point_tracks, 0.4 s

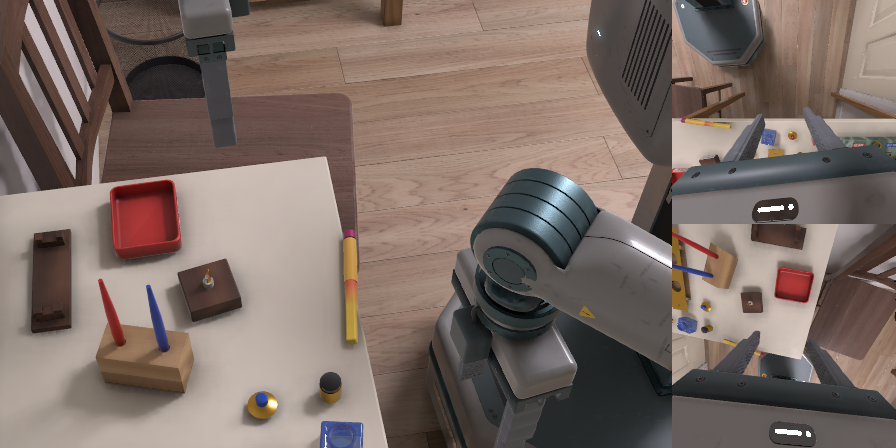R -130 -130 1097, 3 68 73, -20 -71 68, 88. L 138 164 894, 0 61 79, 31 75 -58, 73. Base. Camera 1787, 0 -62 -79
0: (203.9, 14.3, 1.010)
1: (223.7, 137.1, 1.061)
2: (212.1, 75.5, 1.134)
10: (506.4, 335.6, 0.800)
11: (509.5, 451.3, 0.867)
12: (468.5, 362.4, 0.921)
base: (0.000, 0.000, 0.000)

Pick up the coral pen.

0: (180.4, 27.8, 0.968)
1: (201.6, 153.9, 0.991)
2: (206.8, 129.4, 1.052)
10: (427.9, 252.6, 0.876)
11: (442.6, 340.8, 0.959)
12: (396.6, 309.5, 0.982)
